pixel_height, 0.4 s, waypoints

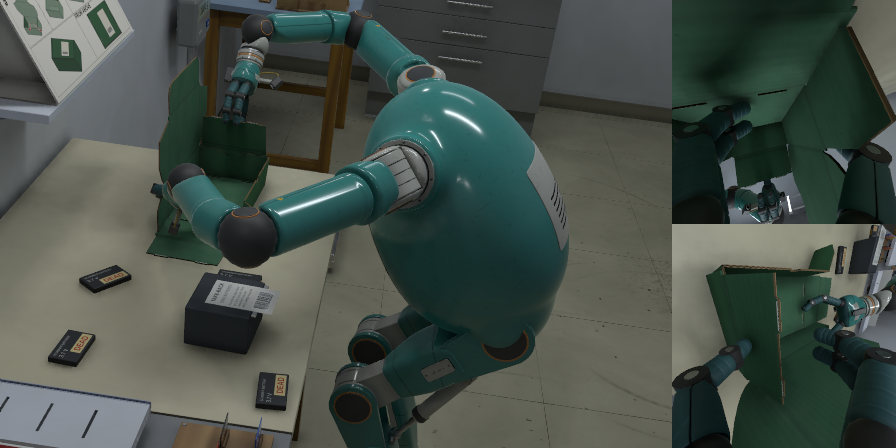R -133 833 1996, -12 73 -67, -10 -68 -73, 67, tips 0 -45 145, 12 39 142, -12 39 142. L -213 935 1806, -12 60 79, -96 -27 6, 72, tips 0 45 146, 12 -44 147, -12 -44 147. Base. Camera 972, 5 46 88, 99 -11 0

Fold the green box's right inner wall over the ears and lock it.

R242111138497500500490t500507499i500494494m500494494 L182209024499500502504t500499499i500491501m500500500 B500500500
